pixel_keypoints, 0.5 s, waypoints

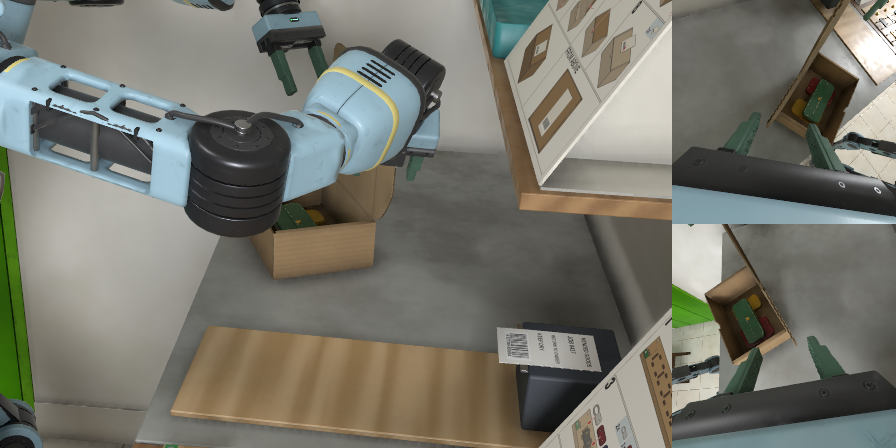R 66 -77 1337, -8 46 88, 99 9 4, 64. L -47 -232 1623, 34 93 -12, -76 20 -61, 64. Base. Camera 694, 4 -90 -43

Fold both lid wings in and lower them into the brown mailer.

R554359516515426516575432515 L451208498455311499495300497 B500500500
